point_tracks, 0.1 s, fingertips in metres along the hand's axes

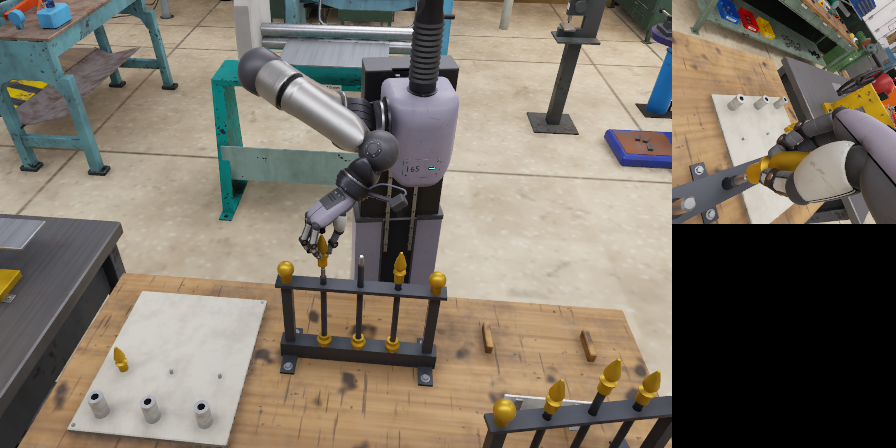R -19 47 965, -6 81 58, -90 21 -38, 9, tips 13 33 104, 19 54 104, 3 55 104, -8 34 56. Base. Camera 906, 0 -79 -61
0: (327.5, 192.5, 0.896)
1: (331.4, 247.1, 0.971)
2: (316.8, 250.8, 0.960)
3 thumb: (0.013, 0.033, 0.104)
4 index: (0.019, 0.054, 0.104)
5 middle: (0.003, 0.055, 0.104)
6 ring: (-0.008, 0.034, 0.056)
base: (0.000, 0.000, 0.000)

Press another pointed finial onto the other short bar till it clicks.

0: (327.4, 193.1, 0.896)
1: (329.2, 248.2, 0.970)
2: (319.1, 250.8, 0.962)
3 thumb: (0.013, 0.048, 0.098)
4 index: (0.018, 0.048, 0.103)
5 middle: (0.003, 0.048, 0.101)
6 ring: (-0.009, 0.034, 0.055)
base: (0.000, 0.000, -0.001)
